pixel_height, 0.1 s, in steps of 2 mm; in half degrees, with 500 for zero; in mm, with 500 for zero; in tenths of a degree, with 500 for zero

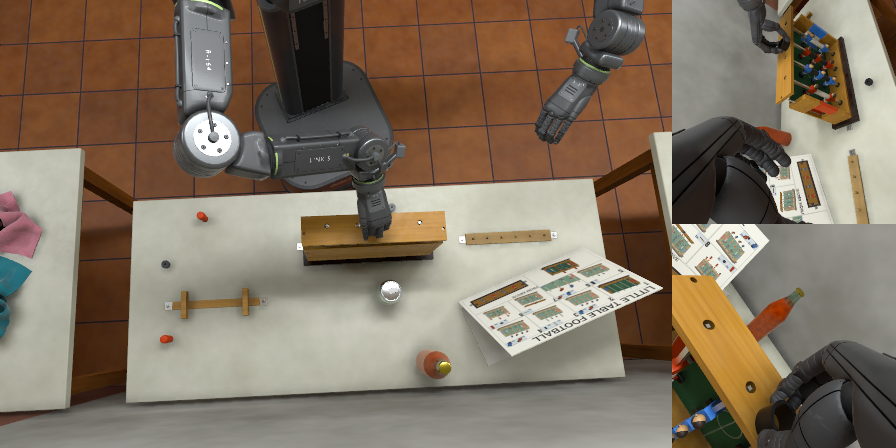R 82 1049 237, -6 100 -6, 32 -4 -95, 21, tips 12 21 104, 18 53 105, 3 55 105, -10 48 102, -23 73 92. L 442 956 415, 21 94 -27, 78 0 62, 50, tips 13 -8 105, 18 -71 105, 3 -71 105, -11 -71 102, -23 -73 92. Base. Camera 1946, 0 98 21, 100 0 0

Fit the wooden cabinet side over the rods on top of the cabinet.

R375220445500500500485t502521493i499487495m501490496r500500500l500500500 L553123495500500500501t500501500i500500500m501500500l500500500 B500500500
